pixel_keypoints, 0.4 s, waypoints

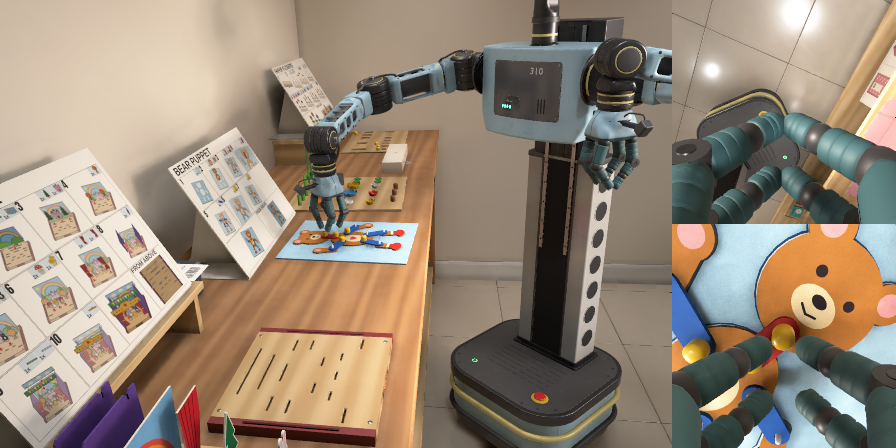R -16 -3 1434, 9 92 38, -60 -25 76, 12, tips 19 -14 131, 19 15 131, -19 15 131, -19 -15 131. L 509 -84 1042, 7 93 37, -98 14 -16, 0, tips 19 6 130, 19 -7 131, -19 -8 130, -19 5 130. Base. Camera 1343, -7 -93 -37

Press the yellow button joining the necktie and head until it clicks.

R488434502495501505490499499t500507500i500493500m500495500r500505500 L774338500762433500772431500t500498500i500503498m500503499r500496499 B500500500
